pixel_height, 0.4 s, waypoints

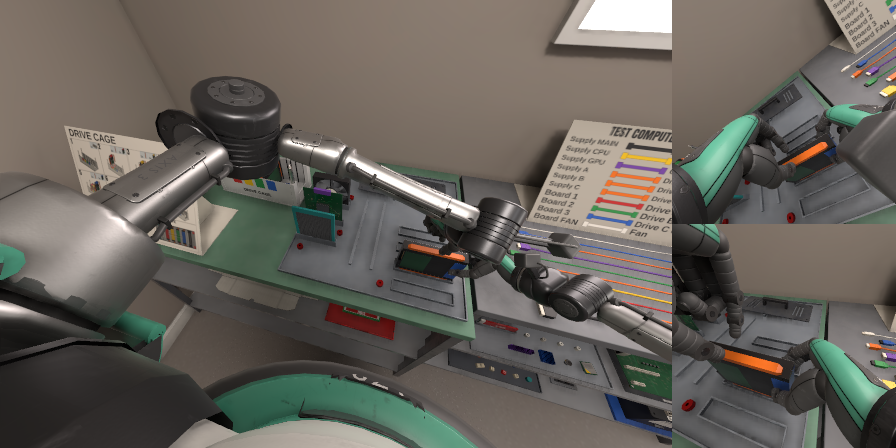R 287 494 277, -59 79 18, 27 -1 96, 21, tips 16 29 124, 24 64 125, 5 64 125, -10 43 56, -22 42 51. L 229 401 277, 2 100 7, -25 7 -97, 8, tips 15 -30 124, 15 -63 125, 7 -44 75, -10 -41 66, -22 -39 59. Base. Head 17 49. Camera 562, -1 77 64, 100 1 0

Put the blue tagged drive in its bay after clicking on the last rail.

R452264068500500500485t504523492i498489497m500488495r500499500l500500500 L440242162500500500501t500500501i500500501m500500500r500500500l500500499 B500500500 E500499
